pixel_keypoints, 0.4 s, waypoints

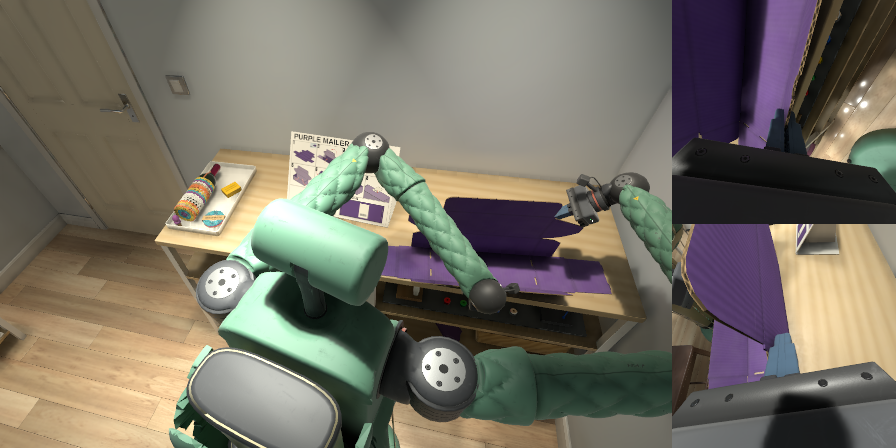R 635 -18 1144, -68 36 64, 11 -81 57, 0. L 421 193 1171, 17 4 98, -8 100 -3, 3. Base. Camera 1902, -7 -67 -74

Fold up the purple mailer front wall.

R748519505704544501703533508 L642599500634595500635588500 B500500500
